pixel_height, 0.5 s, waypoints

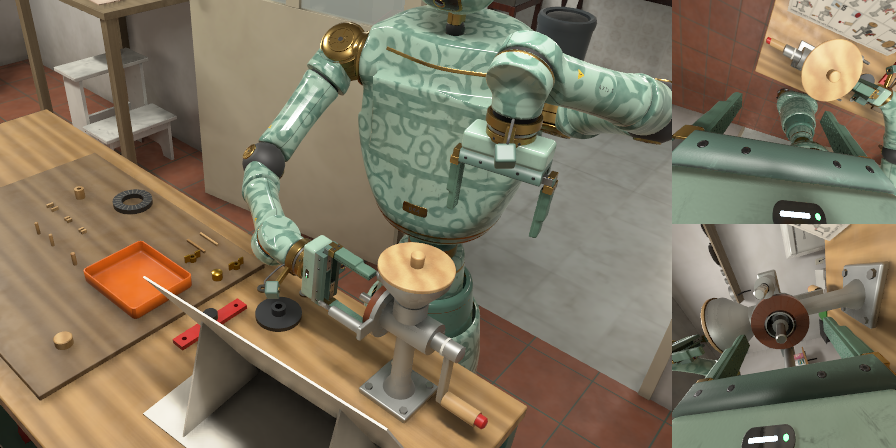R 78 723 823, 75 5 -66, -4 100 4, 104. L 241 500 757, 0 100 0, -85 0 52, 110. Base. Camera 879, 3 57 82, 100 -4 0

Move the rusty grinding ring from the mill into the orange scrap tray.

R377305159496500496500 L493212379 B500500500
